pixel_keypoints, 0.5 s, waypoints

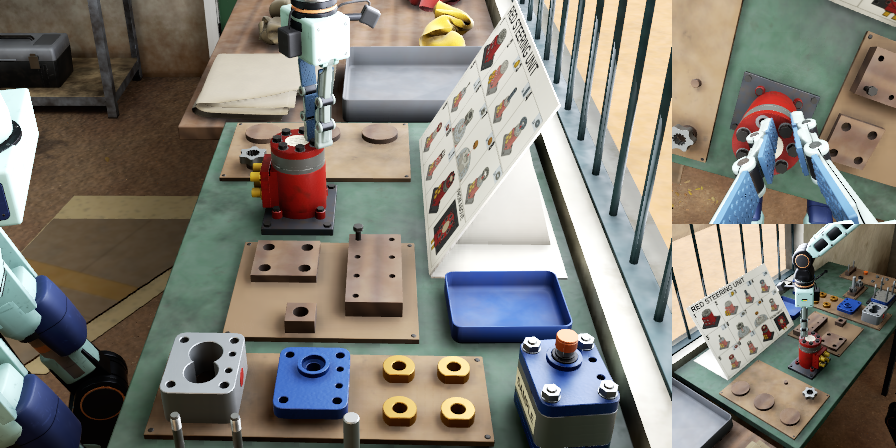R -27 -139 1267, 2 84 54, 52 45 -72, 19. Base. Camera 1527, -2 -85 -53

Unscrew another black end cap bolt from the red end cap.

R479247497485356495478367499 B500500500
